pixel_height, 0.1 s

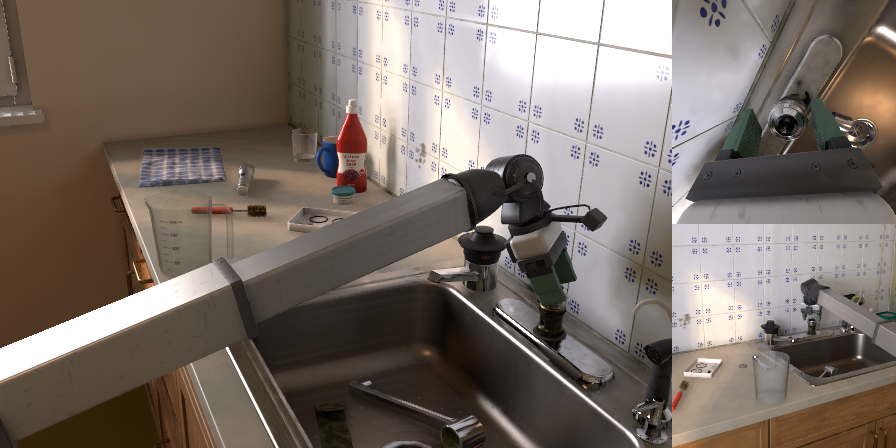R 343 501 1016, 41 89 -18, -49 5 -87, 62. Camera 603, 0 36 93, 100 0 0

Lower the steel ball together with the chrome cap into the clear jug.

R556282106510508513500
